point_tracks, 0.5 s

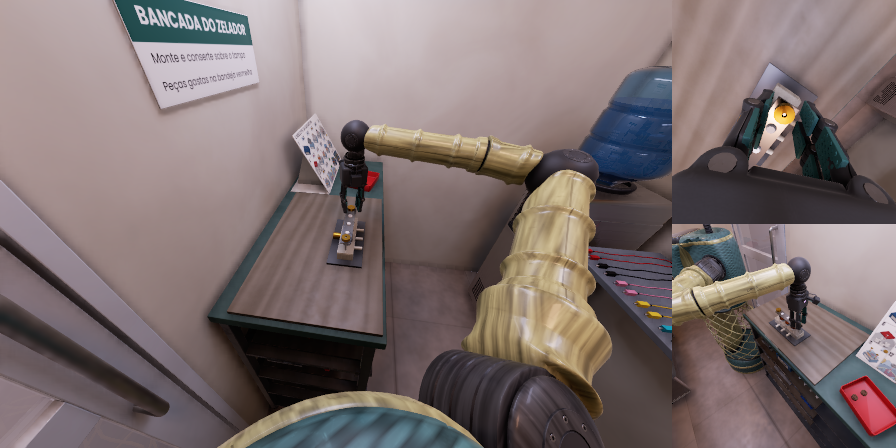R 54 -68 781, -1 79 62, 99 -8 12, 37. Head -34 38. Camera 545, 0 -79 -61
0: (352.5, 171.6, 0.707)
1: (342.5, 204.2, 0.778)
2: (358.6, 203.0, 0.785)
head: (-0.595, 0.662)

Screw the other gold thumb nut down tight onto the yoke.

0: (352.3, 171.7, 0.708)
1: (348.0, 207.9, 0.761)
2: (353.1, 199.6, 0.803)
head: (-0.594, 0.662)
